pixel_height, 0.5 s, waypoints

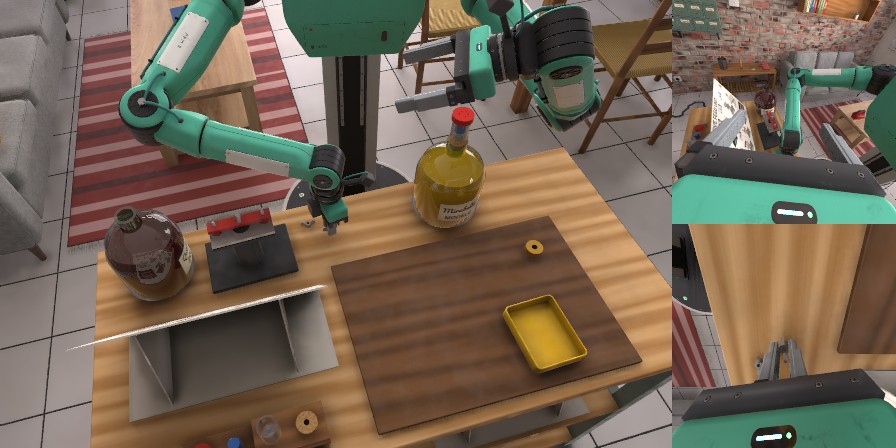R -49 939 681, -1 100 0, 42 1 -91, 14. L 91 458 600, -92 36 16, 18 3 98, 110. Base. Camera 975, -3 81 59, 100 4 0

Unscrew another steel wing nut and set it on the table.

R329231013499500499486 L407078516 B500500500
